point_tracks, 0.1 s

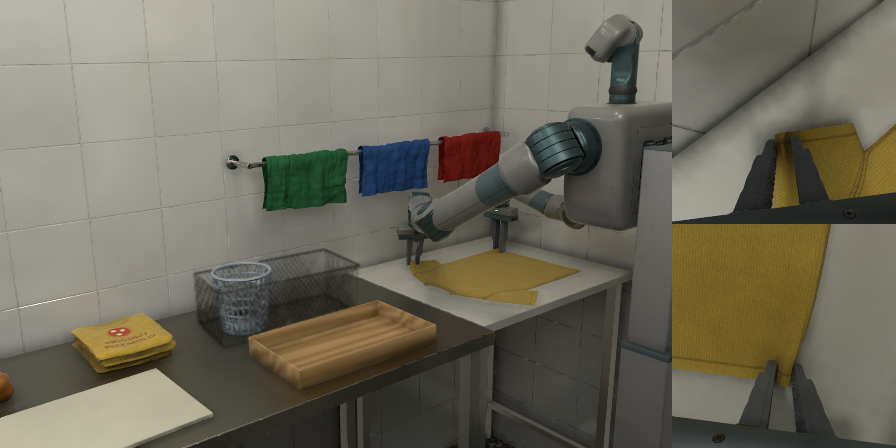R 618 94 2494, 2 97 24, -59 -18 79, 21. L 276 130 2363, -2 78 63, 100 -4 9, 20. Base. Camera 710, -2 -97 -24
0: (499.5, 216.9, 2.466)
1: (502.6, 248.9, 2.478)
2: (494.1, 246.7, 2.510)
10: (415.1, 233.6, 2.288)
11: (417.5, 259.1, 2.365)
12: (406.3, 259.6, 2.361)
base: (0.000, 0.000, 0.000)

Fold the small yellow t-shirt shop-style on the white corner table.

0: (500.2, 217.9, 2.464)
1: (503.0, 249.8, 2.477)
2: (495.3, 247.8, 2.506)
10: (416.2, 234.2, 2.289)
11: (417.9, 259.7, 2.365)
12: (407.9, 260.2, 2.362)
